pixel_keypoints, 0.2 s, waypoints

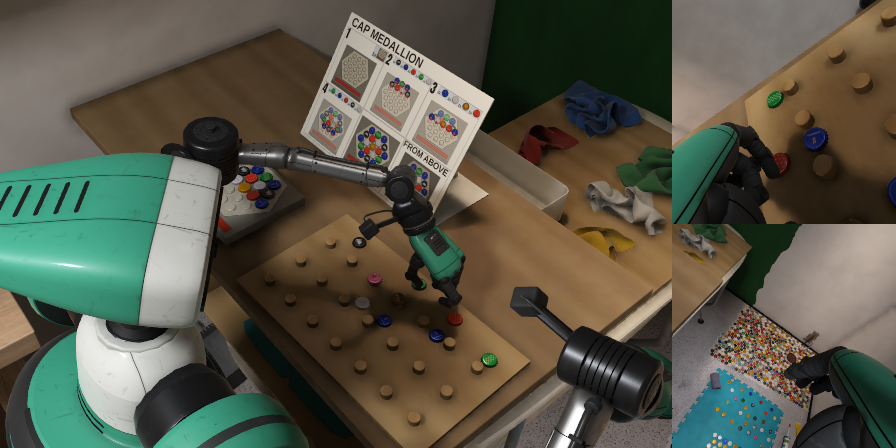R 296 206 775, 0 71 70, 82 -40 41, 96, tips 15 -12 123, 21 106 124, 4 106 125, -13 107 122, -28 104 102. L 170 130 1321, -2 71 71, -71 -51 49, 24, tips 16 -20 107, 16 -74 107, 6 -44 74, -10 -40 66, -22 -39 60. Base. Camera 1914, 0 -71 -70

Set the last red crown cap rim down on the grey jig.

R811688499739830499811747499 L627565487606620489628644486i500500501m500500499r500500500l500500500 B500500499
